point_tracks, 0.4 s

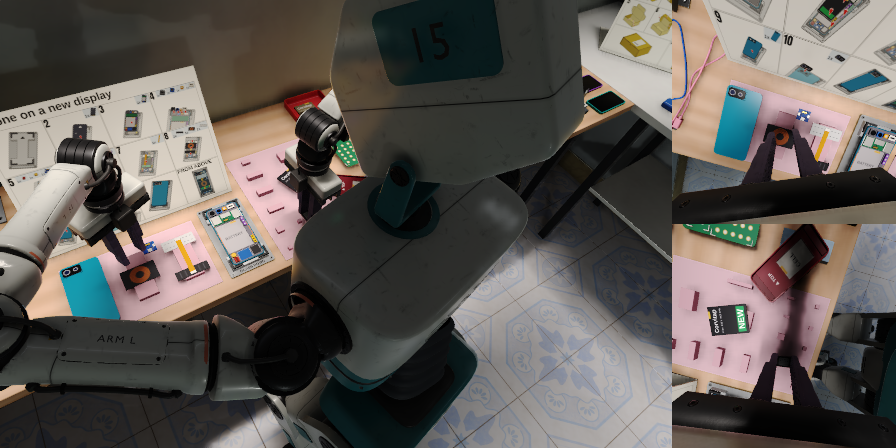R -63 -25 987, -11 55 83, 62 69 -37, 23. L -404 54 861, -12 58 81, 53 -65 54, 30. Base. Camera 1665, 12 -58 -81
0: (310.8, 178.3, 0.887)
1: (301.6, 205.5, 0.995)
2: (313.1, 218.4, 0.979)
10: (111.7, 214.3, 0.764)
11: (139.7, 242.0, 0.874)
12: (119.6, 259.5, 0.847)
base: (0.000, 0.000, 0.000)

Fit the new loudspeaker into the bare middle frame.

0: (270.9, 200.7, 0.844)
1: (266.6, 224.5, 0.954)
2: (275.4, 238.1, 0.939)
10: (116.7, 209.6, 0.779)
11: (140.4, 235.8, 0.891)
12: (127.2, 255.9, 0.861)
